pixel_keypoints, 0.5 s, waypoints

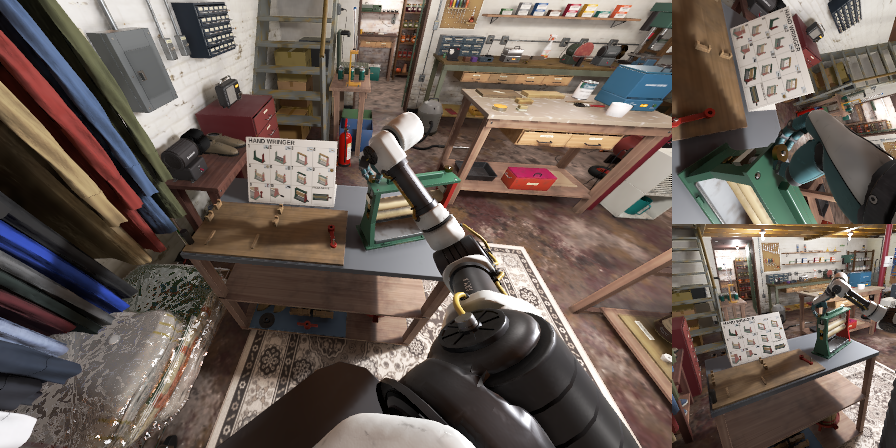R 119 -149 718, 21 55 80, -59 -59 56, 20, tips 13 29 124, 25 63 125, 6 64 125, -10 40 60, -21 40 54. Base. Head -35 43. Camera 674, 2 -70 -71

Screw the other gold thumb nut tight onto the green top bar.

R529380513537432504535426496t507531488i497486496m499486494r500502496l500501497 B500500500 E500500
